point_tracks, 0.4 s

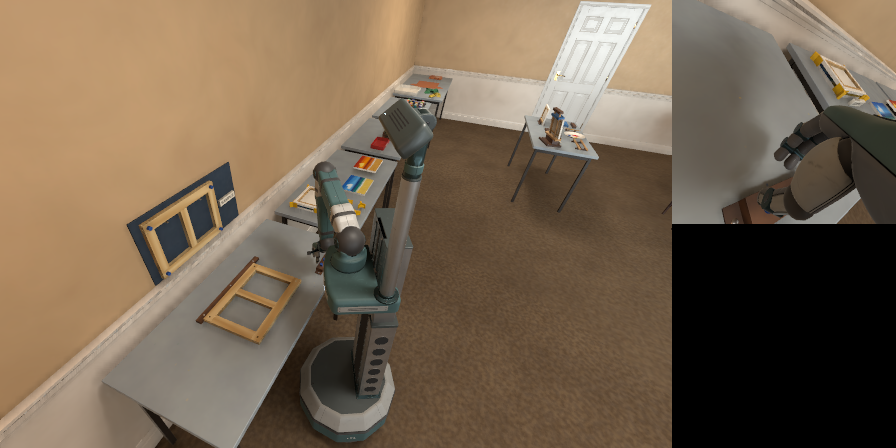R -110 190 1694, -9 80 60, -27 -60 76, 34, tips 16 23 124, 21 72 125, 5 72 125. Base. Camera 1268, 4 -79 -61
0: (316.4, 240.7, 1.623)
1: (316.3, 260.6, 1.674)
2: (314.2, 253.9, 1.714)
3: (0.016, 0.023, 0.124)
4: (0.021, 0.072, 0.125)
5: (0.005, 0.072, 0.125)
base: (0.000, 0.000, 0.000)

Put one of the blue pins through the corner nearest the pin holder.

0: (327.3, 230.3, 1.702)
1: (326.9, 249.1, 1.756)
2: (326.0, 243.6, 1.794)
3: (0.016, 0.028, 0.123)
4: (0.021, 0.068, 0.125)
5: (0.004, 0.070, 0.125)
